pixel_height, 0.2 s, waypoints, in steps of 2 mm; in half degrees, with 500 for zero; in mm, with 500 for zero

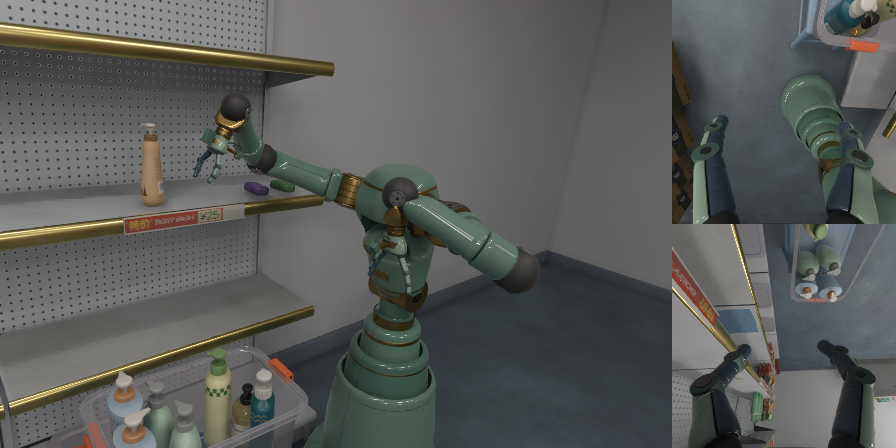R -278 234 1028, -34 88 -33, 69 -1 -72, 53, tips 0 -32 97, 0 32 97. L 136 366 833, 0 100 0, -66 0 75, 83, tips 0 50 96, 0 -49 97. Camera 1325, 3 30 95, 100 -9 0

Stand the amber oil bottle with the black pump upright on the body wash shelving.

R211198525508466494499t500500500i500500500 L388280480500500500500
